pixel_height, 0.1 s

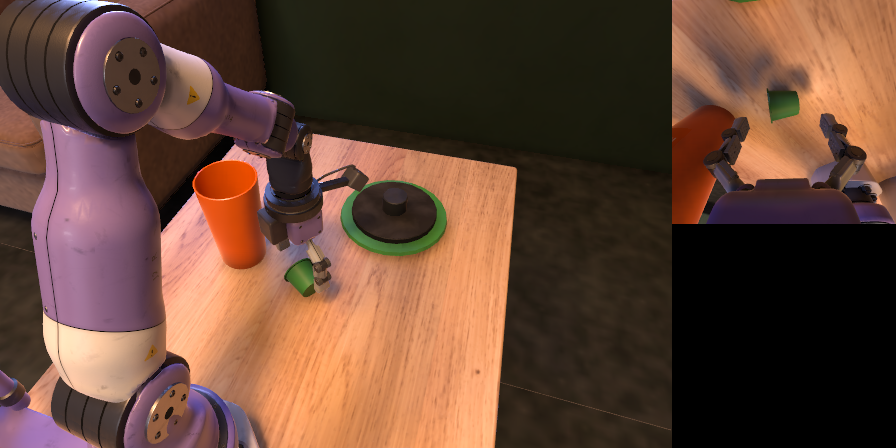R -61 478 397, 0 100 -1, 60 0 -80, 82. Camera 529, -2 71 71, 100 3 0

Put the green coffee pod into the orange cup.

R302272036501500499500
